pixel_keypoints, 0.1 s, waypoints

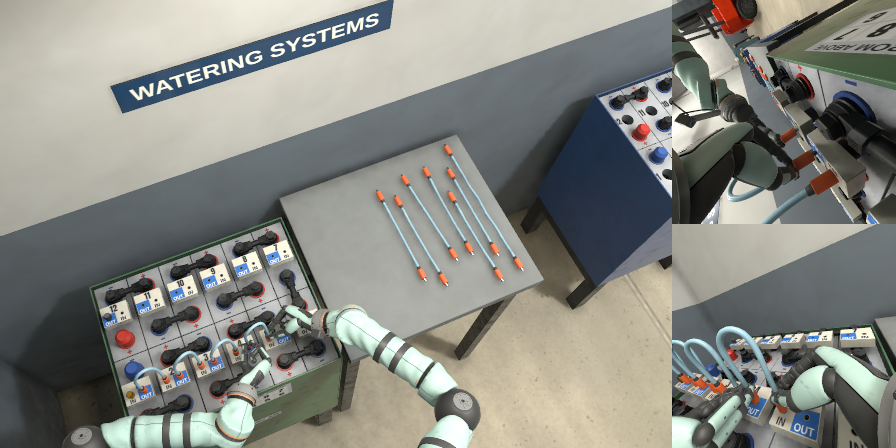R -150 252 1502, -76 61 21, -47 -75 46, 0, tips 11 34 105, 14 47 107, 6 38 52. L -200 278 1489, -42 -63 65, -90 40 -20, 0, tips 13 -33 104, 13 -48 106, 6 -38 52. Base. Camera 2394, 2 -44 -90

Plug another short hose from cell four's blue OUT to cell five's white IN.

R473617504436668503432657503t510544467i512454462m500500499 L430740503408681503416675503t507459471i510540470m500501499 B500501500
